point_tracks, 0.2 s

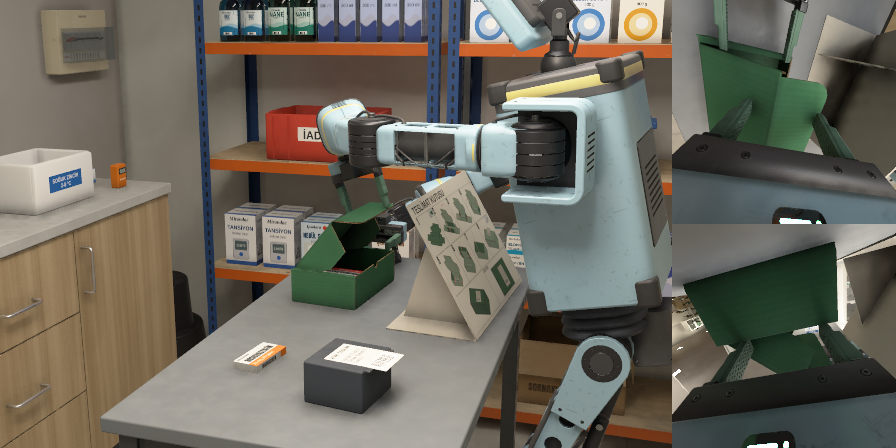R 80 46 2117, -41 28 -87, 91 9 -40, 92. L 73 -40 2023, 31 95 10, 85 -23 -48, 86. Base. Camera 641, -1 -97 -24
0: (385.7, 228.0, 2.221)
1: (346.9, 239.5, 2.140)
2: (389.3, 244.1, 2.094)
10: (350.6, 156.7, 2.012)
11: (386.2, 200.3, 1.998)
12: (346.9, 211.0, 2.049)
base: (0.000, 0.000, 0.000)

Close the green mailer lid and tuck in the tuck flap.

0: (386.1, 231.2, 2.223)
1: (347.3, 244.5, 2.143)
2: (389.7, 248.9, 2.097)
10: (353.2, 163.4, 2.012)
11: (383.0, 211.3, 2.008)
12: (342.4, 215.7, 2.056)
